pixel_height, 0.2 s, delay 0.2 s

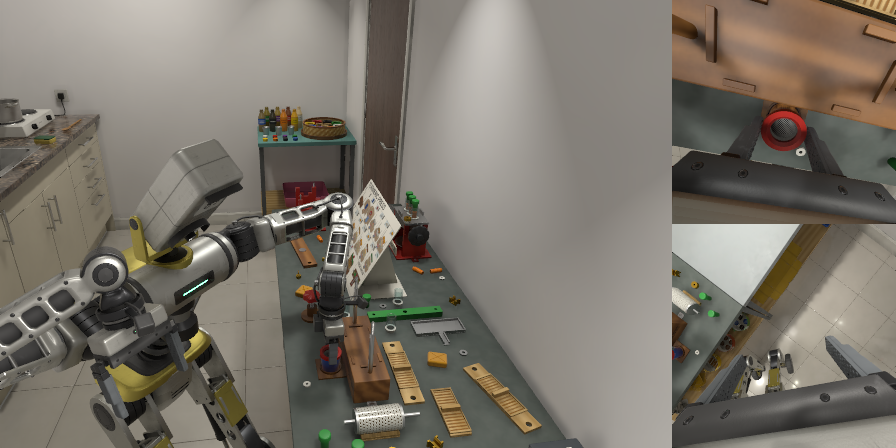R -288 580 594, 25 96 -15, -52 0 -86, 110. L 2 851 1002, 0 100 0, 16 0 -99, 58. Base. Camera 911, 1 43 90, 100 -2 0

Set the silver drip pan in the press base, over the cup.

R151384331 L330349065500500500513 B500500500
